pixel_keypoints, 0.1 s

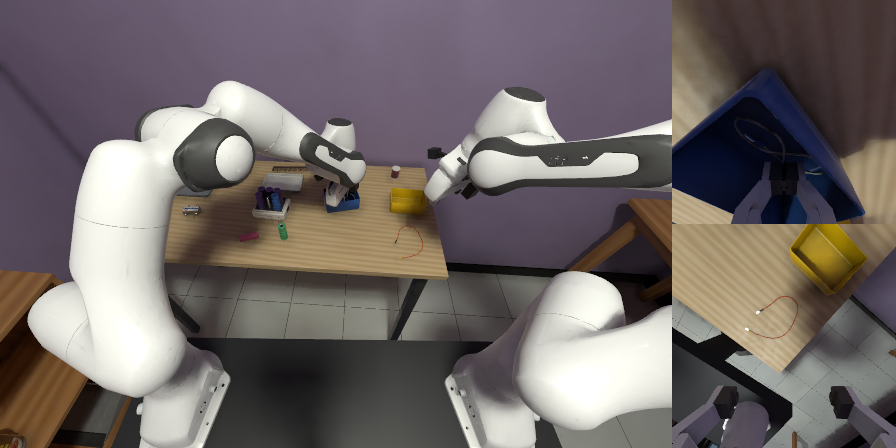R 292 -77 718, -17 56 81, 83 -37 42, 80. L 29 -100 981, 6 68 73, 43 -68 60, 3. Camera 711, 0 -65 -76

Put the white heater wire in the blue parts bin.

R635404500596464500621446500 L505419509508457506507460512
